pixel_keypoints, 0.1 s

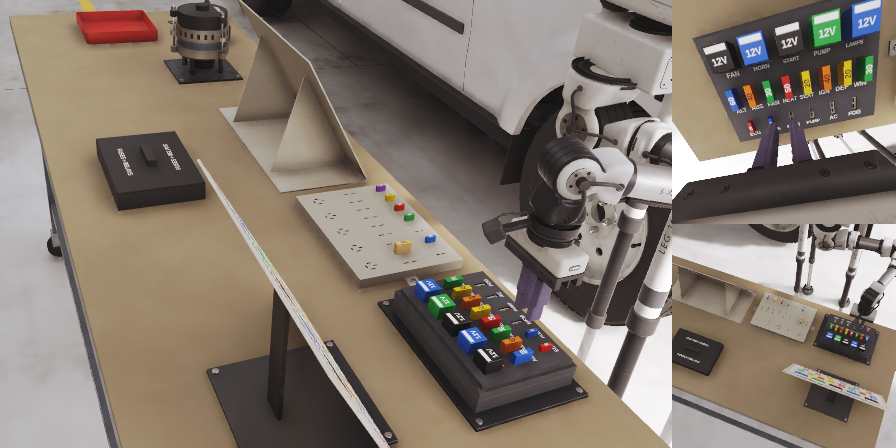R 275 118 1039, -9 84 53, -41 -52 75, 16. Base. Camera 687, 9 -85 -52

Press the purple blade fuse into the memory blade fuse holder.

R688484539677599536662575538
